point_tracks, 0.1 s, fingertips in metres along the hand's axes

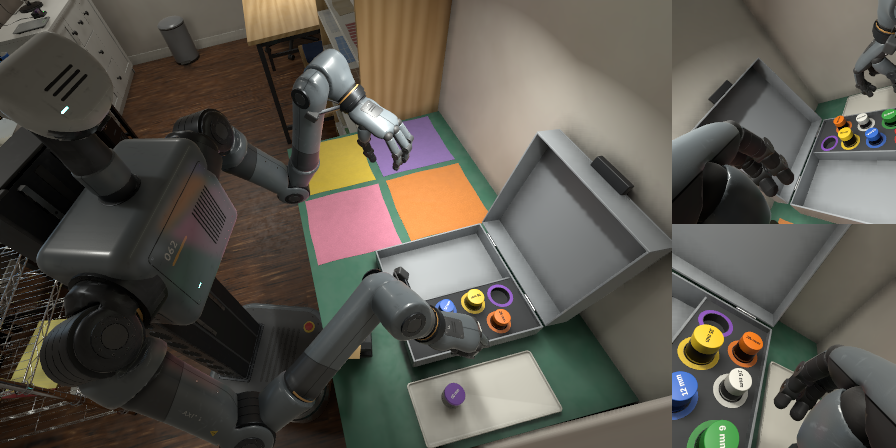R 235 237 681, 14 59 79, 99 -3 -15, 48, tips 16 15 124, 26 79 125, 6 79 124, -13 40 66. L 111 -147 762, 27 64 72, -80 -26 54, 48, tips 16 -15 123, 26 -79 125, 6 -80 125, -15 -79 121. Base. Camera 1599, -13 -58 -80
0: (459.9, 317.7, 0.586)
1: (433.5, 339.2, 0.686)
2: (468.3, 340.0, 0.676)
3 thumb: (0.016, 0.015, 0.124)
4 index: (0.026, 0.079, 0.125)
5 middle: (0.006, 0.079, 0.124)
6 ring: (-0.013, 0.040, 0.066)
10: (373.5, 112.1, 0.675)
11: (370.8, 156.1, 0.780)
12: (397.1, 160.8, 0.743)
13 thumb: (0.016, -0.015, 0.123)
14 index: (0.026, -0.079, 0.125)
15 middle: (0.006, -0.080, 0.125)
16 ring: (-0.015, -0.079, 0.121)
base: (0.000, 0.000, 0.000)

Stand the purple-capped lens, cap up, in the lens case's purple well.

0: (467.0, 350.6, 0.559)
1: (438.6, 370.2, 0.656)
2: (475.2, 372.2, 0.645)
3 thumb: (0.017, 0.014, 0.124)
10: (373.5, 112.1, 0.675)
11: (370.7, 156.0, 0.780)
12: (397.2, 160.8, 0.743)
15 middle: (0.006, -0.079, 0.125)
